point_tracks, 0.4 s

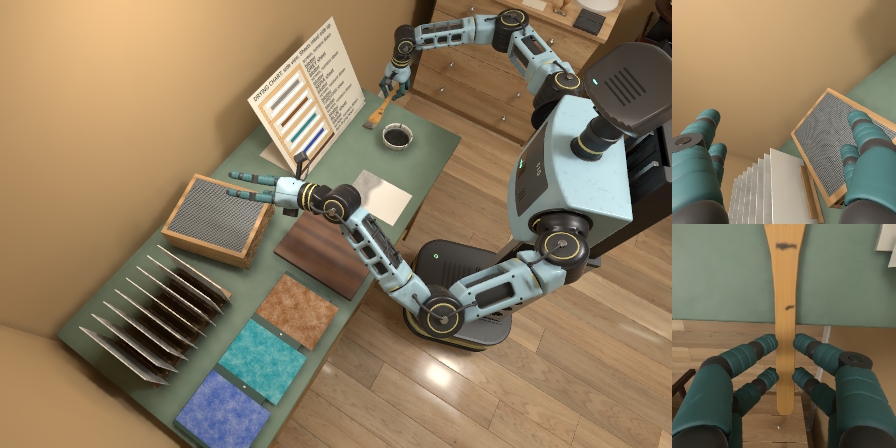R 208 -478 1401, -4 45 89, -87 -46 19, 11, tips 19 -12 130, 19 15 131, -19 15 131, -19 -12 130. L -188 -88 868, -90 -21 38, 40 -6 91, 112, tips 19 66 131, 19 -66 131, -19 -66 131, -19 66 131. Base. Camera 1853, 4 -45 -89
0: (398.1, 65.2, 1.294)
1: (395.8, 93.7, 1.398)
2: (388.2, 90.3, 1.404)
3: (0.019, -0.012, 0.130)
4: (0.019, 0.015, 0.131)
5: (-0.019, 0.015, 0.131)
6: (-0.019, -0.012, 0.130)
10: (297.6, 193.8, 0.822)
11: (268.3, 184.8, 0.928)
12: (233.0, 183.2, 0.808)
13: (0.019, 0.066, 0.131)
14: (0.019, -0.066, 0.131)
15: (-0.019, -0.066, 0.131)
16: (-0.019, 0.066, 0.131)
base: (0.000, 0.000, 0.000)

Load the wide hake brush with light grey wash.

0: (400.1, 56.2, 1.262)
1: (396.2, 85.4, 1.367)
2: (391.2, 83.2, 1.371)
3: (0.019, 0.013, 0.116)
4: (0.019, -0.024, 0.106)
5: (-0.019, -0.021, 0.108)
6: (-0.019, 0.022, 0.107)
10: (297.6, 193.8, 0.822)
11: (268.3, 184.8, 0.928)
12: (233.1, 183.2, 0.808)
